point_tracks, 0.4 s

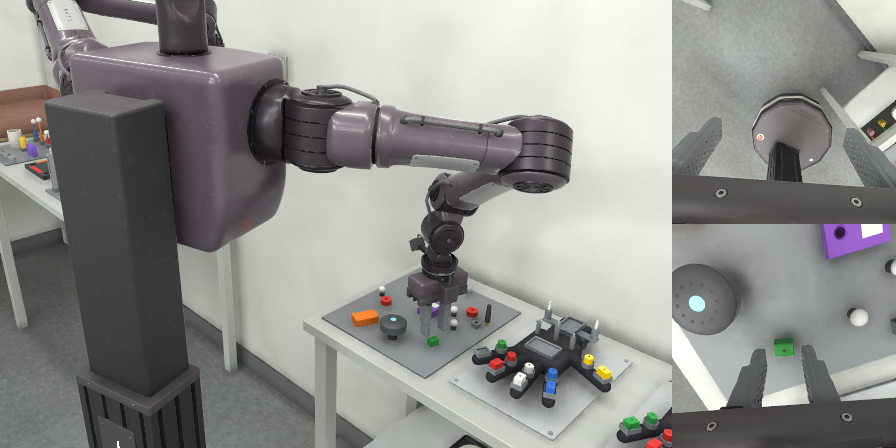R 194 204 1273, -1 91 41, 89 -18 43, 31. L -292 -198 1490, -1 91 41, 99 6 -11, 110. Base. Camera 747, 1 -91 -41
0: (437.6, 272.5, 1.223)
1: (422.3, 328.9, 1.262)
2: (443.4, 322.5, 1.283)
10: (205.3, 85.9, 1.441)
11: (236.4, 138.8, 1.483)
12: (182.1, 136.4, 1.497)
base: (0.000, 0.000, 0.000)

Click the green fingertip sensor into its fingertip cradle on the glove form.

0: (436.8, 281.7, 1.231)
1: (421.6, 337.5, 1.270)
2: (442.6, 331.0, 1.291)
10: (205.4, 85.9, 1.441)
11: (236.5, 138.8, 1.483)
12: (182.2, 136.4, 1.497)
